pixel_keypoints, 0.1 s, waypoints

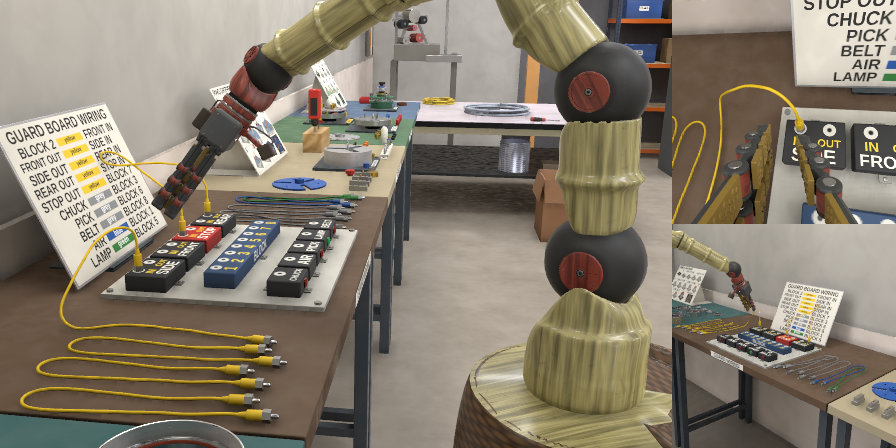R -279 -39 1236, -60 79 11, -1 -14 99, 24. Base. Camera 1322, 1 -96 -27

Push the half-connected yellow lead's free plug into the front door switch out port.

R375371487339468483345465484 B500500500
